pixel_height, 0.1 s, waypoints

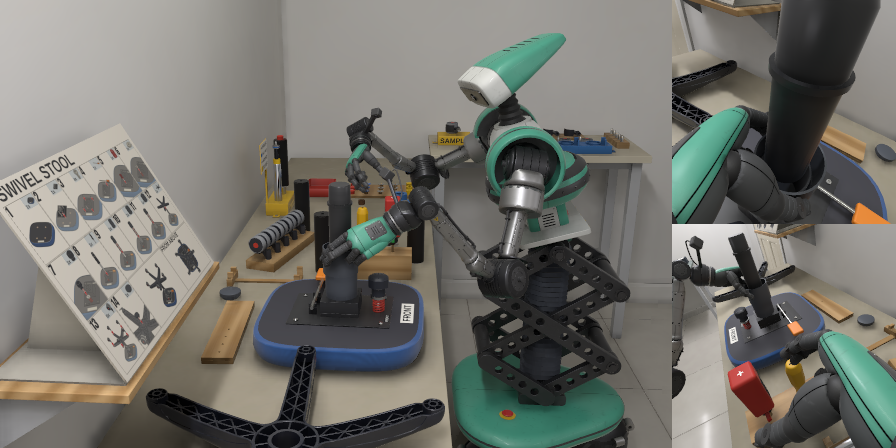R 100 528 1912, 54 64 -55, -72 0 -70, 86, tips 15 -4 125, 24 97 126, 6 97 126, -9 40 66, -21 39 59. L 0 580 1493, -50 72 49, 72 3 70, 74, tips 15 -2 124, 23 -91 126, 6 -91 126, -10 -43 56, -22 -42 51. Base. Camera 777, -1 32 95, 100 2 0

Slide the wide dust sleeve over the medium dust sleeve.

R374181248500500499501t500500500i500500500m500500500r500500500l500500500 L340265170500500499486t500489500i500504500m500505500r500500500l500500500 B500500500
